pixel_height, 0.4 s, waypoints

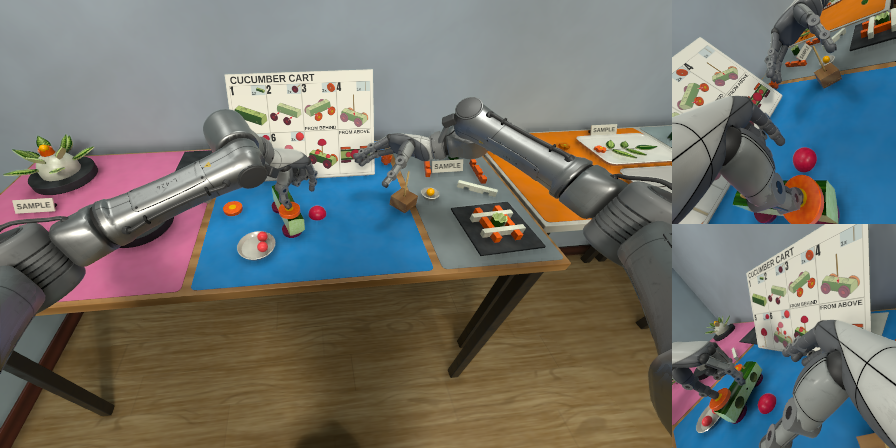R 87 421 618, -78 46 -42, -46 3 89, 104, tips 9 -10 133, 24 110 136, 7 112 135, -11 113 131. L -85 460 560, 10 99 2, -63 8 -77, 40, tips 12 -12 134, 16 -89 135, 7 -47 80, -11 -43 71. Base. Camera 556, 0 71 71, 100 0 0

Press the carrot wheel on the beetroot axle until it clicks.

R371167135t500500500i500502500m500499500r500501500 L301197087501500499500t500500500i501500500m500500500r500500500 B500500500
